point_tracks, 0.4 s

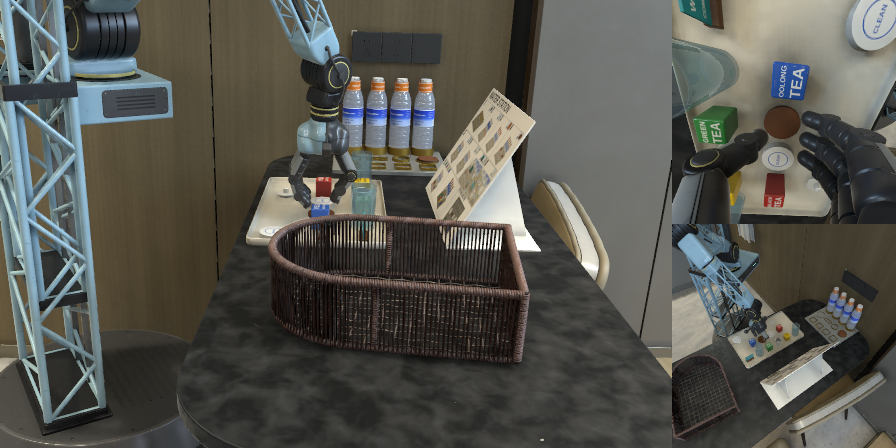R -34 -68 1606, -5 90 44, -100 -3 -6, 41, tips 0 -33 175, 30 31 178, 0 31 178, -30 31 178. Base. Camera 523, 2 -94 -33
0: (322.1, 141.6, 1.554)
1: (333.3, 192.9, 1.608)
2: (306.1, 192.0, 1.605)
3: (0.000, -0.033, 0.175)
4: (0.030, 0.031, 0.178)
5: (0.000, 0.031, 0.178)
6: (-0.030, 0.031, 0.178)
base: (0.000, 0.000, 0.000)

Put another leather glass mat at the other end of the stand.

0: (322.7, 151.5, 1.563)
1: (333.7, 202.2, 1.617)
2: (306.9, 201.4, 1.614)
3: (0.000, -0.033, 0.176)
4: (0.030, 0.030, 0.178)
5: (0.000, 0.030, 0.178)
6: (-0.030, 0.030, 0.178)
